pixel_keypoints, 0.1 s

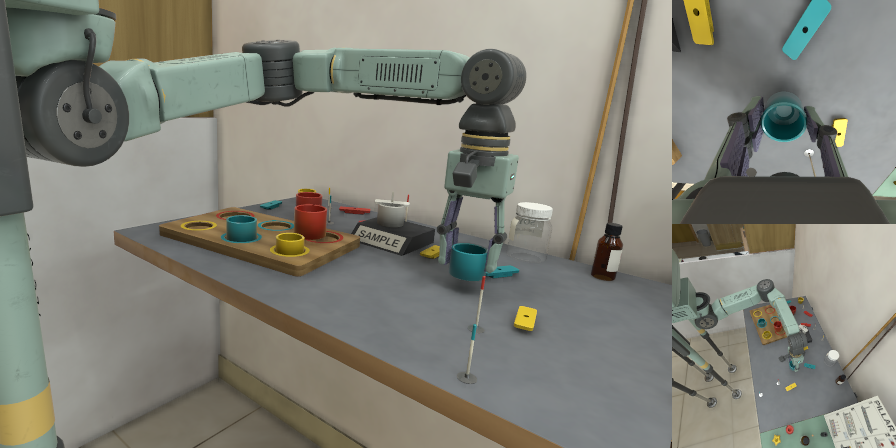R 195 44 679, -5 96 28, 83 19 -52, 51. Base. Camera 273, 6 -96 -27

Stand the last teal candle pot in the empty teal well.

R623385517593499513633512520 B500500500
